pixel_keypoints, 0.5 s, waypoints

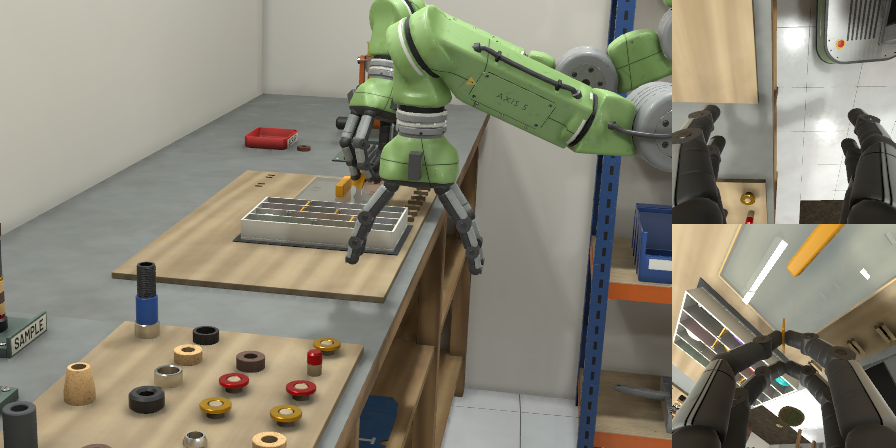R 49 -80 1767, -20 98 -3, 80 18 57, 0, tips 19 -7 146, 18 7 147, -18 7 146, -18 -5 146. L 97 37 1360, -2 96 26, 98 8 -19, 126, tips 18 74 147, 18 -74 147, -18 -74 146, -18 74 147. Base. Camera 1262, 3 -96 -26

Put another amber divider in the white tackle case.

R518345426467440437481453432t500506497i500491497m500494497r500507497 L582400500638551500519537500t500500500i500500500m500500501r500499500 B500500500
